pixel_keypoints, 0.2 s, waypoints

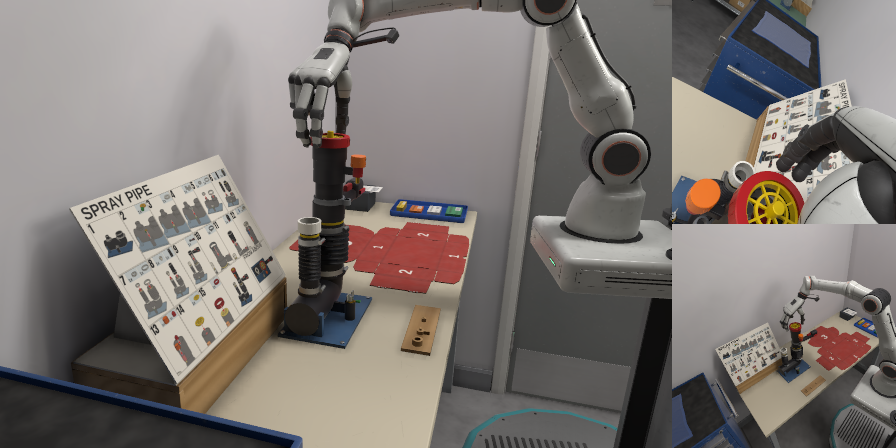R -19 -194 1135, -2 95 32, -50 27 -82, 100, tips 21 6 177, 34 126 178, 8 127 178, -14 57 94, -30 55 84. Base. Camera 586, 1 -95 -32

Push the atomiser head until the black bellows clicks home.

R492282501505362503475373499t500499500i500500500m500500500r500500500l501500500 B500500500
